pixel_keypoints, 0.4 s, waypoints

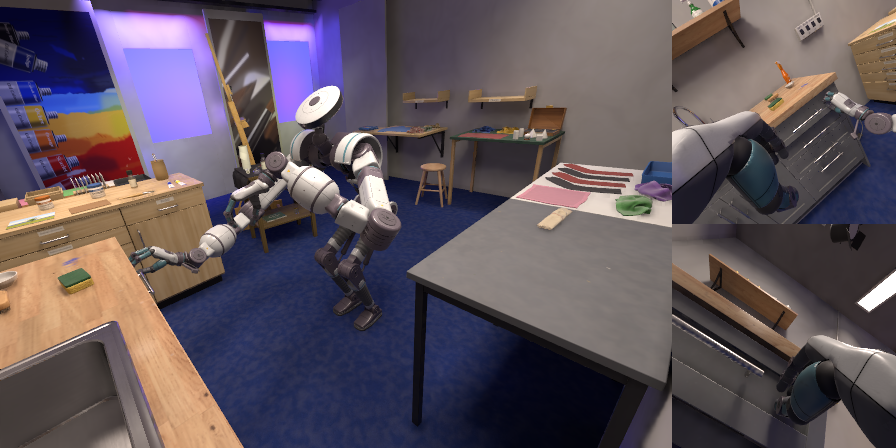R -828 188 1254, -70 51 -49, -23 -82 -52, 9, tips 21 43 153, 30 73 154, 6 72 155. L -351 -9 1165, -13 95 29, 85 -5 52, 48, tips 22 -24 153, 30 -92 154, 6 -92 154. Base. Camera 1407, -8 -91 -41

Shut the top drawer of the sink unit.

R322546492296576495290565489t500500500i500501501m500500500 L408449500414494497399495502t500500500i500499500m500500500 B500500500
